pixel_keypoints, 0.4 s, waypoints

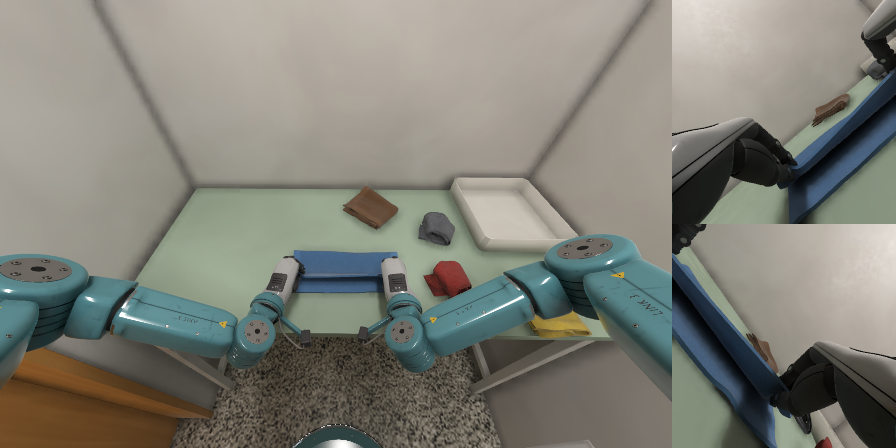R 140 122 614, 20 11 97, -9 -99 13, 0, tips 15 39 125, 22 49 125, 5 47 125. L -93 124 611, 14 14 98, -8 99 -13, 0, tips 13 -42 125, 22 -50 125, 2 -52 126. Base. Head -5 46. Camera 1366, 0 -69 -72

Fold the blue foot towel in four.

R556588500554583502553571501t504533484i497479489m500490494 L445588501462585502463574501t507465483i496520489m504511493 B500500500
